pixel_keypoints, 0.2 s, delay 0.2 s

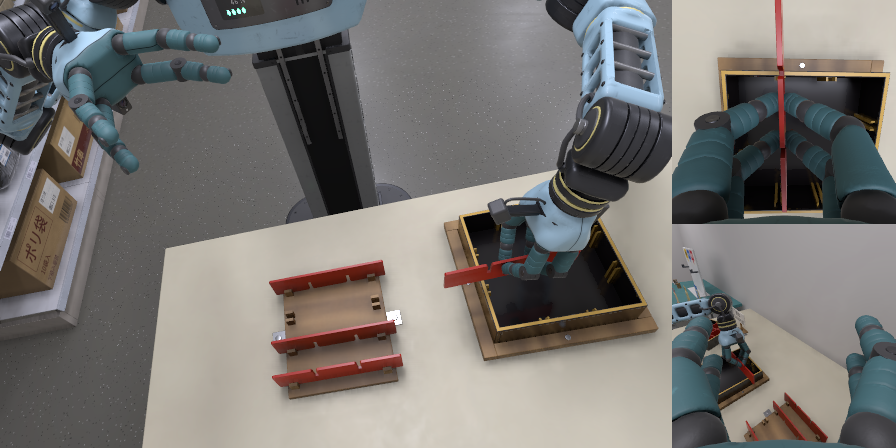R -157 -115 440, 83 41 -38, -54 74 -41, 112, tips 19 -66 131, 19 66 131, -19 66 131, -19 -66 131. L 243 47 623, -12 57 81, -12 -82 56, 0, tips 19 4 130, 19 -9 131, -19 -7 130, -19 6 130. Camera 687, -18 -56 -81

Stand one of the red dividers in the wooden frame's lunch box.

R250262500377253500280386500 L778469503721541503727561503t500474482i500539470m500537471r500464471
